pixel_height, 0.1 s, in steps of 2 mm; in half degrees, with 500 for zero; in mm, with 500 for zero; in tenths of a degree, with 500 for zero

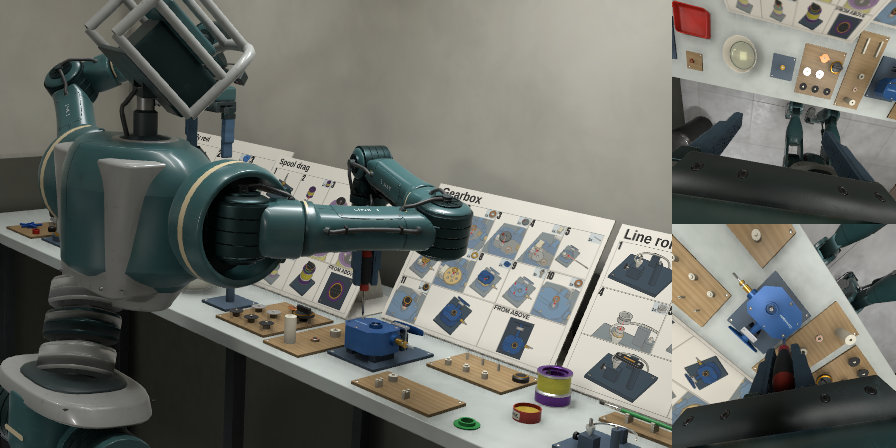R 76 480 1851, 0 100 0, -97 0 -23, 20. L -231 285 2043, 0 100 0, 64 0 -76, 110. Base. Camera 1416, 1 20 98, 100 -5 0

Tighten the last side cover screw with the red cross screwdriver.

R364277468500442500480 L208146566
